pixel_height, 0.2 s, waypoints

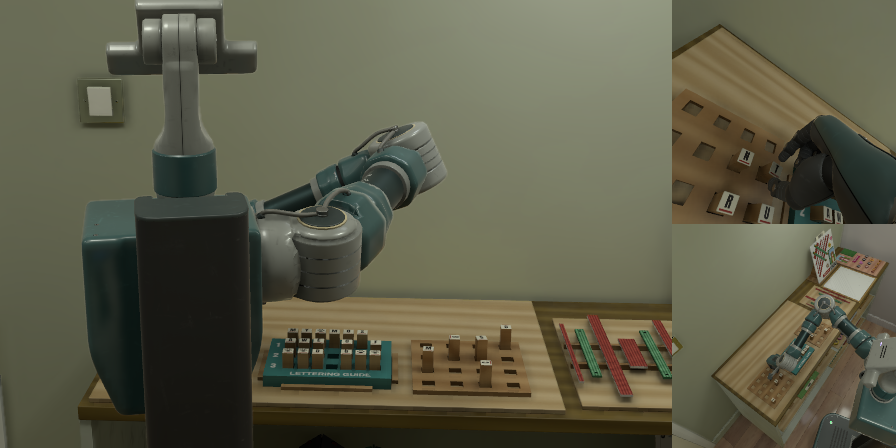R -173 759 1776, 1 100 0, 19 0 98, 12, tips 15 28 125, 15 66 126, 6 44 74, -10 40 66, -21 39 59. Base. Camera 830, 0 31 95, 100 0 0

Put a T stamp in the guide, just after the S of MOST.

R233333054500500500491t500506500i500493500m500500500r500500500l500500500 B500500500
